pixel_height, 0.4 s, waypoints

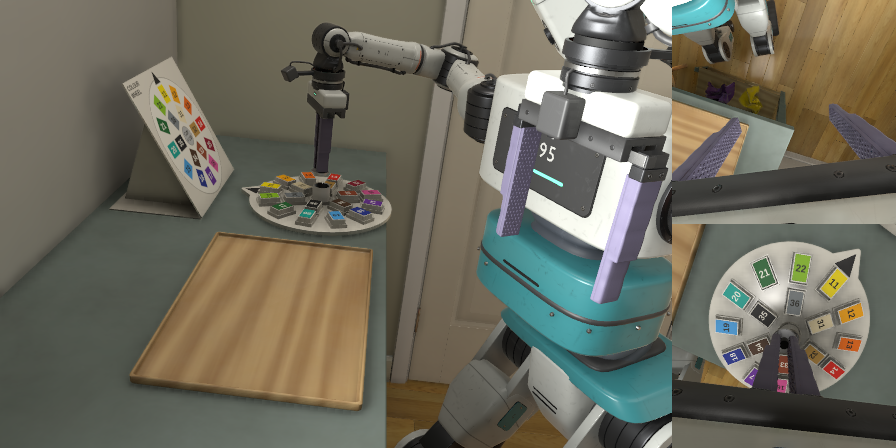R 5 448 1287, 0 100 0, -28 0 96, 12. L 237 266 554, 0 100 0, 41 0 -91, 128. Base. Camera 551, 3 41 91, 100 -8 0

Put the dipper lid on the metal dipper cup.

R323167089500500500495 L552252285 B500500500
